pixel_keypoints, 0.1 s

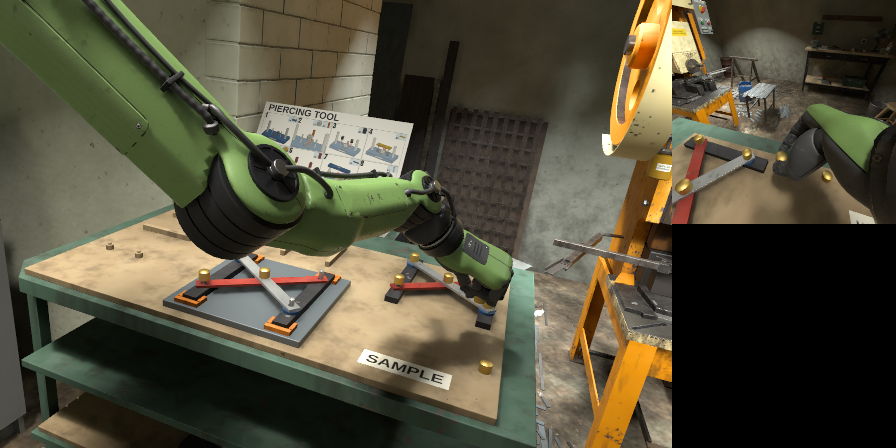R 226 109 769, 15 68 72, 93 16 -34, 6, tips 15 31 124, 16 60 126, 7 45 65, -10 42 58. Base. Camera 427, 10 -94 -34

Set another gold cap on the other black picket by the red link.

R620505519608578517621581522t501507498i501492498m500500500r500500500 B500500500
